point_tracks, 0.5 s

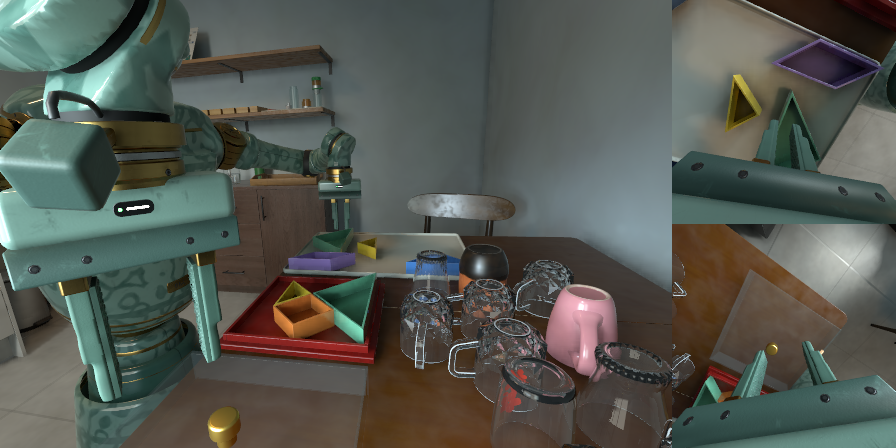R -118 90 220, 5 97 24, -83 17 -53, 50. L 15 1 878, 4 97 24, -100 2 9, 18. Base. Camera 310, -5 -97 -25
0: (126.7, 179.3, 0.192)
1: (214.4, 336.9, 0.239)
2: (99.7, 377.0, 0.202)
10: (338.8, 179.1, 0.849)
11: (333.7, 223.5, 0.879)
12: (347.5, 223.2, 0.876)
base: (0.000, 0.000, 0.000)

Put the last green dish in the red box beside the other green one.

0: (127.2, 179.6, 0.192)
1: (214.6, 337.1, 0.239)
2: (99.9, 377.1, 0.202)
10: (344.2, 183.3, 0.909)
11: (339.5, 224.4, 0.943)
12: (352.2, 224.5, 0.935)
